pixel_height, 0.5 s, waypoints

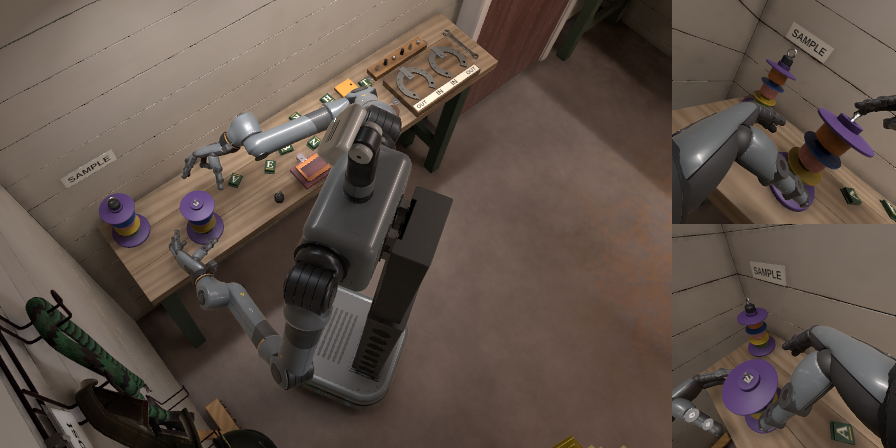R -334 1480 857, -19 78 -60, -91 10 41, 96, tips 17 -13 121, 29 105 124, 6 107 124, -13 40 67. L -362 1596 717, 12 34 93, 99 0 -13, 96, tips 17 12 122, 29 -105 124, 6 -106 125, -16 -87 124. Base. Camera 1685, 4 90 44, 100 -4 0

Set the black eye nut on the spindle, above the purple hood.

R207177200501504500483t500517502i499490501m500490500r500500500 L195238090t500497501i500504501m500503500r499485498 B500500500
